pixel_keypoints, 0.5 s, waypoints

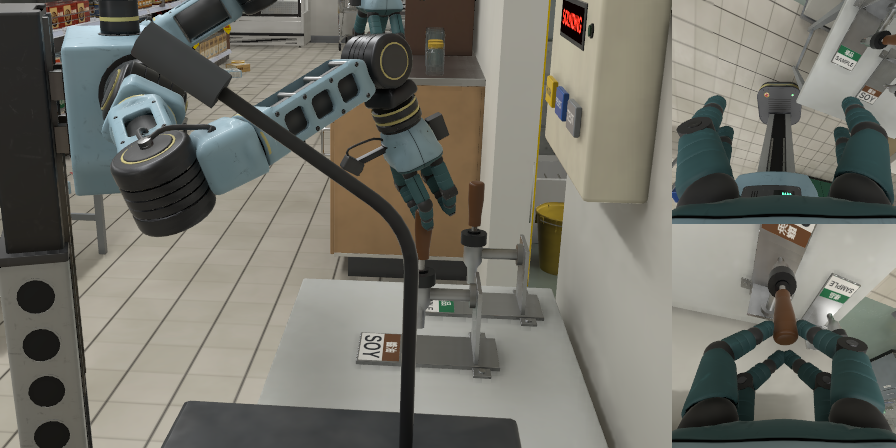R 132 -17 1130, 37 82 43, -26 -35 90, 16, tips 19 -15 129, 19 18 131, -19 5 130, -19 -4 130. L 71 -275 1432, 0 95 32, 26 31 -91, 112, tips 19 66 131, 19 -66 131, -19 -66 131, -19 66 131. Base. Camera 548, 0 -95 -32

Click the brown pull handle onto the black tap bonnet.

R567382505599501511593492499t500525487i500457469m500460466r500540466 L542149500 B500500500
